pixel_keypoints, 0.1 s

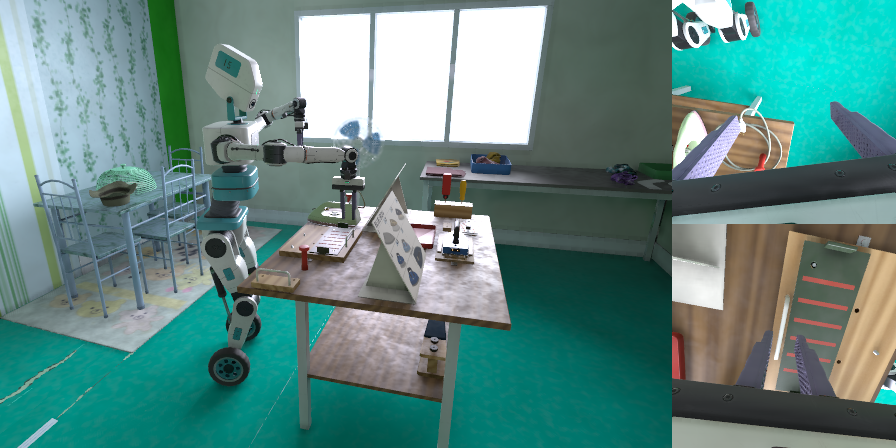R 53 -33 1769, 1 95 32, -97 -7 23, 32. L -198 -407 2359, 0 95 32, -2 -32 95, 128. Base. Camera 679, 0 -95 -32

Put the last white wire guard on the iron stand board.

R506443482512486484501484481 L463358500 B500500500
